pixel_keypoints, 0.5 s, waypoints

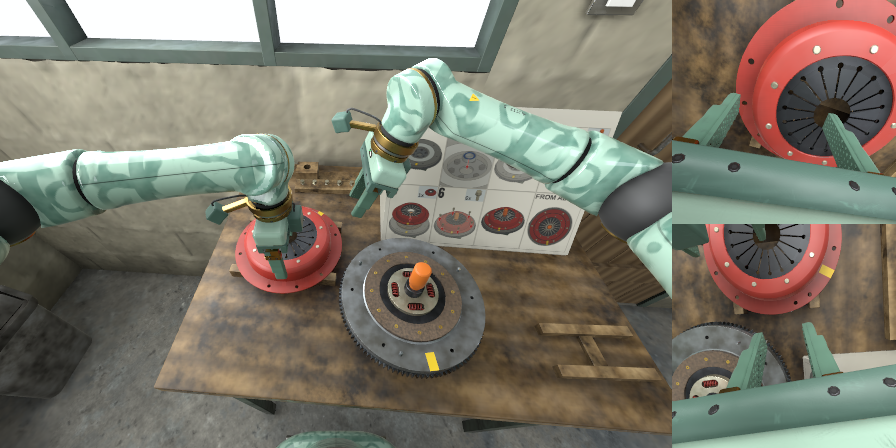R 41 -43 508, -34 61 71, -3 -77 64, 40. L -101 52 523, 1 64 77, -1 -77 64, 90. Base. Head 0 50. Camera 516, 0 -64 -77

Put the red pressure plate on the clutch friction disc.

R551389501 L439499566 B500500500
